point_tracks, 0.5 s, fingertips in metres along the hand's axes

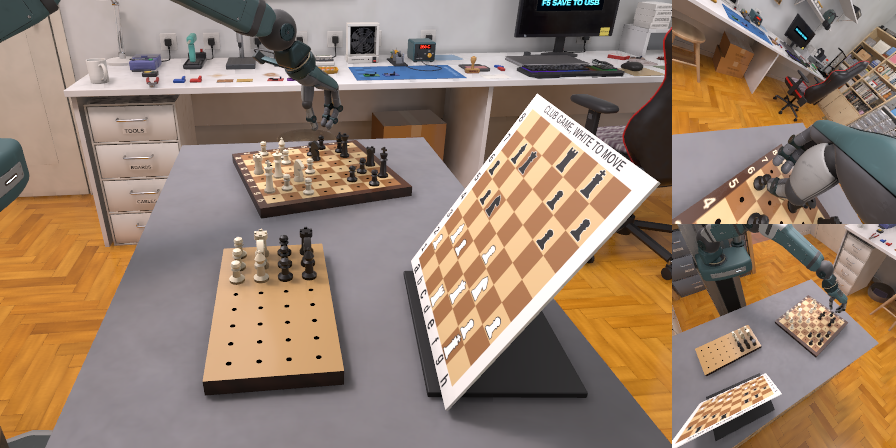R -34 -225 1180, 0 89 46, 78 -29 56, 16, tips 15 31 124, 24 63 126, 6 63 126. Camera 1274, 0 -89 -46
0: (318.9, 67.0, 1.124)
1: (313.1, 123.6, 1.169)
2: (326.1, 120.6, 1.190)
3 thumb: (0.015, 0.031, 0.124)
4 index: (0.024, 0.063, 0.126)
5 middle: (0.006, 0.063, 0.126)

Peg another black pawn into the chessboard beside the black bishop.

0: (293.2, 35.5, 1.055)
1: (281.4, 98.2, 1.091)
2: (308.6, 93.1, 1.130)
3 thumb: (0.015, 0.014, 0.124)
4 index: (0.024, 0.080, 0.126)
5 middle: (0.006, 0.079, 0.126)
